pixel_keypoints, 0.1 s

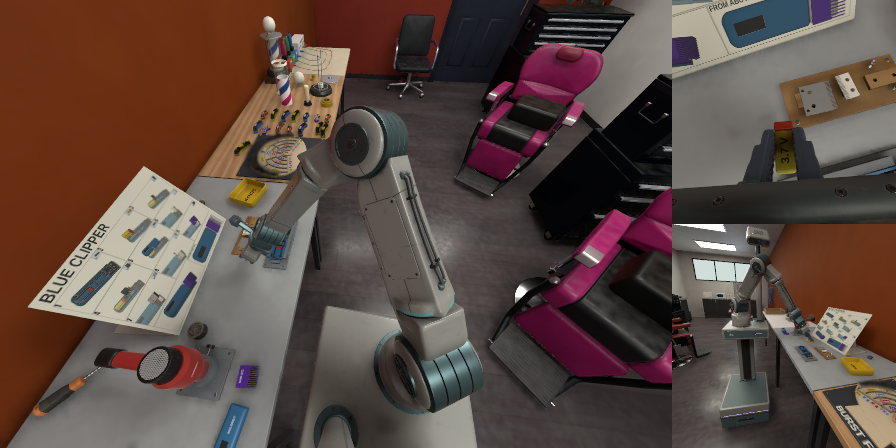R -293 92 752, -55 34 76, 30 -77 56, 18. Base. Camera 729, 0 -59 -81

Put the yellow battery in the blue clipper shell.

R423528485414540507417533492 B500500500
